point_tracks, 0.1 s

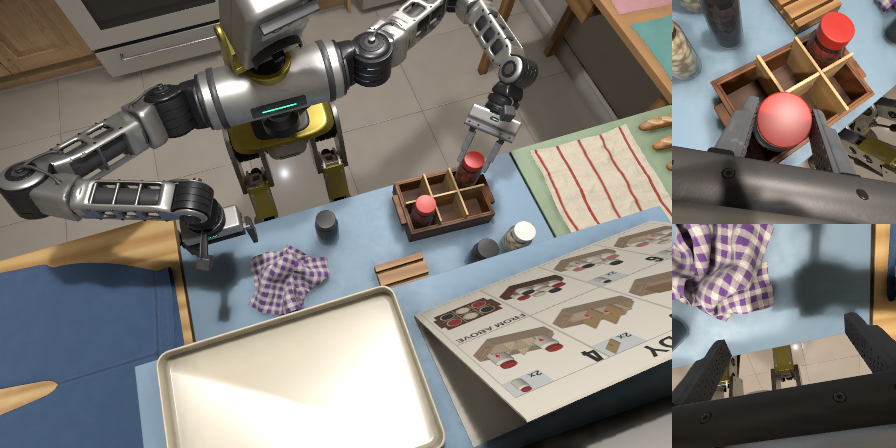R -233 44 935, 4 39 92, -96 27 -7, 110. L 317 -143 1013, -31 84 44, -87 -44 23, 48. Base. Camera 1849, -4 -39 -92
0: (208.3, 221.4, 0.825)
1: (255.2, 235.1, 0.940)
2: (195.6, 252.0, 0.930)
10: (497.2, 111.2, 0.960)
11: (458.7, 154.9, 1.020)
12: (486.4, 166.9, 1.005)
base: (0.000, 0.000, 0.000)

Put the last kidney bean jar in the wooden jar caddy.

0: (208.2, 221.4, 0.825)
1: (255.1, 235.1, 0.940)
2: (195.5, 252.0, 0.930)
10: (496.6, 112.4, 0.964)
11: (460.2, 156.6, 1.023)
12: (483.9, 166.9, 1.010)
